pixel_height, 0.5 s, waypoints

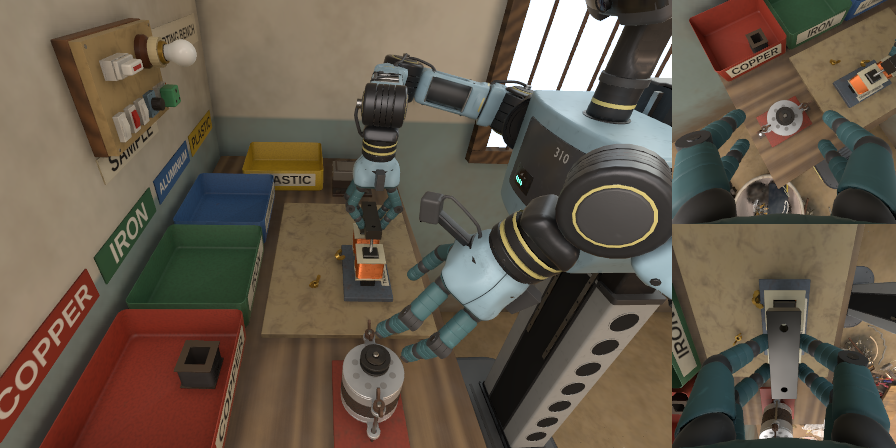R 85 402 587, 0 100 0, 100 0 3, 23, tips 19 -19 130, 19 20 131, -19 20 131, -19 -19 131. L 102 314 278, -46 85 26, 48 -1 88, 80, tips 19 48 131, 19 -48 131, -19 -48 131, -19 48 131. Base. Camera 564, 2 58 81, 100 -4 0

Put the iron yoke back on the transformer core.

R370219156500501500485t500526488i500458472m500458471r501541474 L414308250500500500499t500501500i500500500m500499500r500500500 B500500500
